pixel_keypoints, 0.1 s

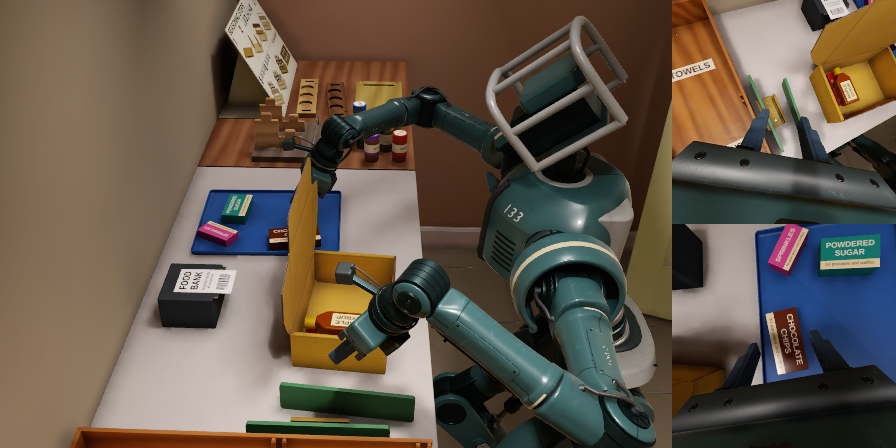R -89 -34 1716, -46 78 44, -12 -54 84, 70. L 18 185 1142, -45 49 75, 62 -44 65, 41. Base. Camera 1005, -1 -84 -55

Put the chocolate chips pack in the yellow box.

R482424506460502508458473504 L550634500 B500500500
